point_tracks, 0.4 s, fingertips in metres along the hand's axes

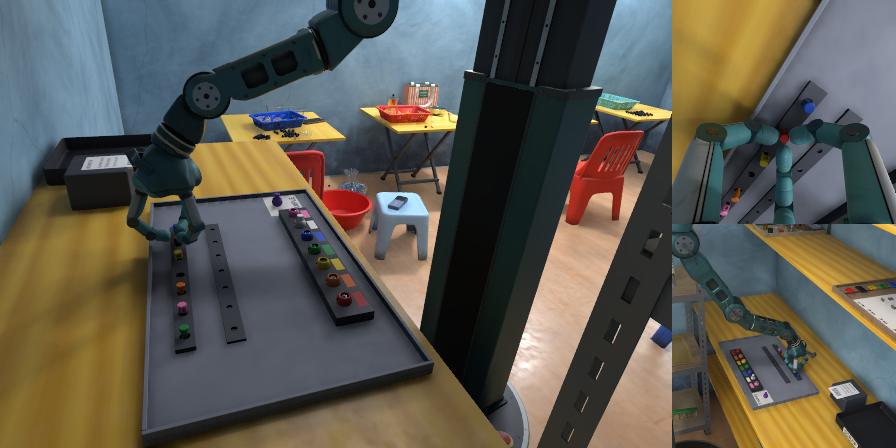R -264 25 722, -5 88 47, 92 -15 37, 15, tips 0 -16 136, 14 8 137, -13 8 137. Base. Camera 394, 5 -89 -46
0: (166.1, 170.0, 0.667)
1: (164.7, 239.7, 0.716)
2: (186.9, 236.3, 0.729)
3 thumb: (0.000, -0.016, 0.136)
4 index: (0.014, 0.008, 0.137)
5 middle: (-0.013, 0.008, 0.137)
base: (0.000, 0.000, 0.000)

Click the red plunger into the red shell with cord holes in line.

0: (165.9, 170.6, 0.667)
1: (167.8, 239.7, 0.718)
2: (183.5, 237.3, 0.728)
3 thumb: (0.000, -0.011, 0.136)
4 index: (0.009, 0.005, 0.137)
5 middle: (-0.009, 0.005, 0.137)
